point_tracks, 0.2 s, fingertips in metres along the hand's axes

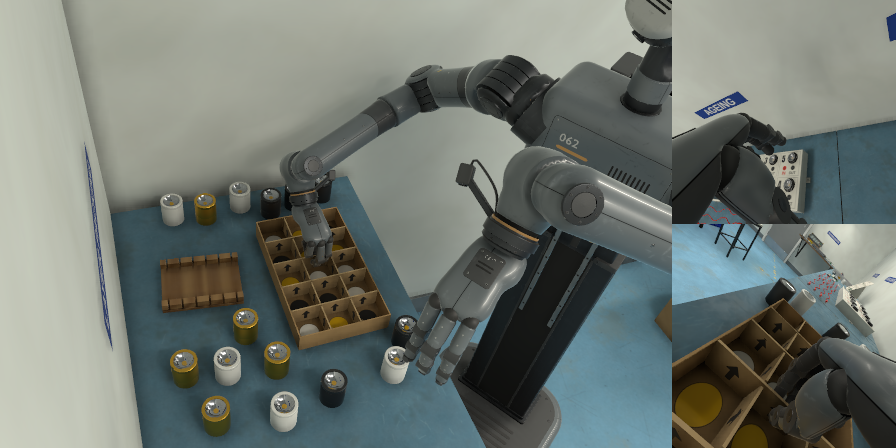R -46 76 1516, -11 75 66, 44 63 -64, 6, tips 17 36 124, 25 59 124, 6 57 125, -14 43 56. L 136 132 800, -9 69 72, 63 -52 58, 96, tips 17 13 122, 29 -106 123, 6 -107 125, -18 -107 121. Base. Camera 1186, 9 -69 -71
0: (320.2, 217.1, 1.437)
1: (313.3, 251.5, 1.524)
2: (317.8, 258.5, 1.507)
3 thumb: (0.017, 0.036, 0.124)
4 index: (0.025, 0.059, 0.124)
5 middle: (0.006, 0.057, 0.125)
6 ring: (-0.014, 0.043, 0.056)
10: (466.2, 266.4, 0.714)
11: (466.7, 300.6, 0.834)
12: (418.1, 357.4, 0.766)
13 thumb: (0.017, 0.013, 0.122)
14 index: (0.029, -0.106, 0.123)
15 middle: (0.006, -0.107, 0.125)
16 ring: (-0.018, -0.107, 0.121)
base: (0.000, 0.000, 0.000)

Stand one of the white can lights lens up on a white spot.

0: (320.2, 217.0, 1.436)
1: (310.9, 247.8, 1.532)
2: (320.2, 262.1, 1.498)
3 thumb: (0.017, 0.021, 0.124)
4 index: (0.027, 0.075, 0.125)
5 middle: (0.006, 0.073, 0.125)
6 ring: (-0.014, 0.040, 0.062)
10: (466.5, 266.4, 0.714)
11: (466.9, 300.7, 0.834)
12: (418.3, 357.4, 0.766)
